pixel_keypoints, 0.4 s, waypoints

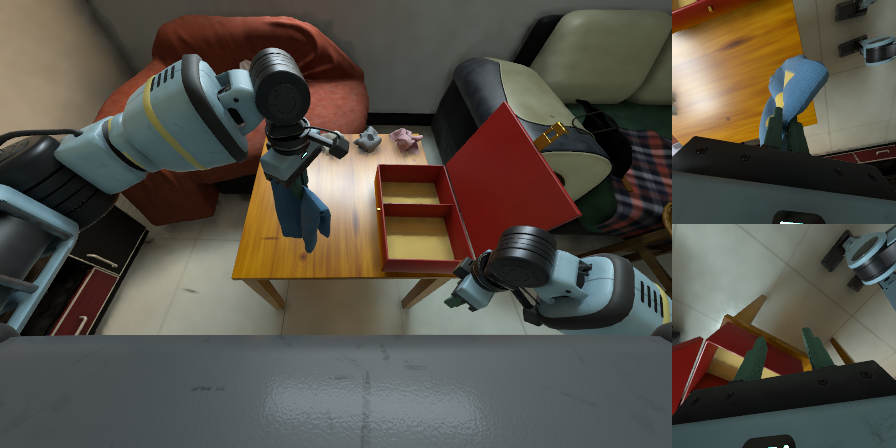R 279 159 515, -1 53 85, -70 60 -38, 50. L -74 -70 473, 0 52 85, -50 74 -45, 7. Base. Head 0 58. Camera 1217, 0 -53 -85

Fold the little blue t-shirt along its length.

R649575500 L453377511460456505468440511 B501500499
